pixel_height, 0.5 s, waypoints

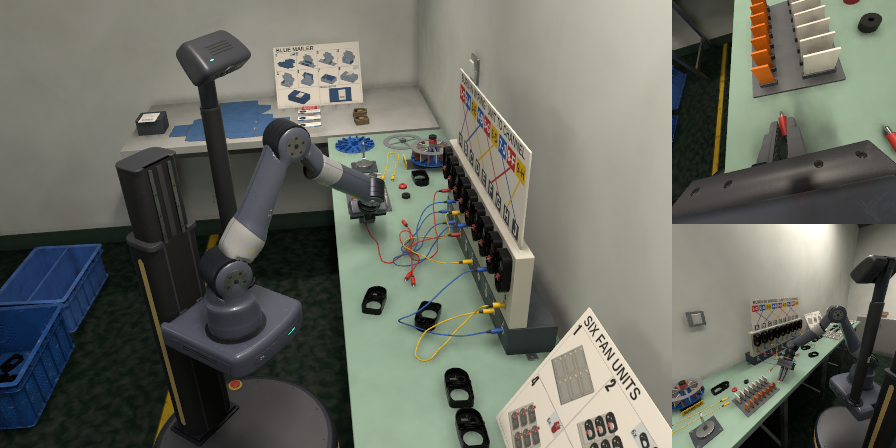R 30 941 1680, -10 75 65, 99 0 15, 11. Base. Camera 956, -3 49 87, 100 6 0

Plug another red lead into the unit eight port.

R362212046500506501489 B500500500
